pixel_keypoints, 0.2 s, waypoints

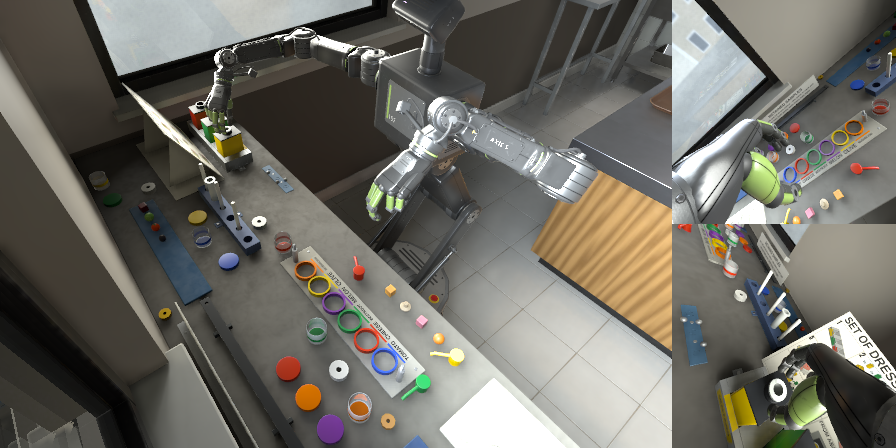R -391 -347 1439, -5 71 70, -23 68 -70, 48, tips 15 16 125, 24 78 125, 6 78 125, -10 40 66, -22 39 59. L 115 -38 878, 1 68 73, 83 -41 37, 58, tips 15 -11 124, 24 -83 125, 7 -83 125, -10 -40 66, -22 -39 60. Base. Camera 962, 1 -68 -73

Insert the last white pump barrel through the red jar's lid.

R382301486393341490384357485t500500500i500501500m500500500r500500500l500500500 L558407500567461501537484499t500499500i500500500m500501500r500500500l500500500 B500500500
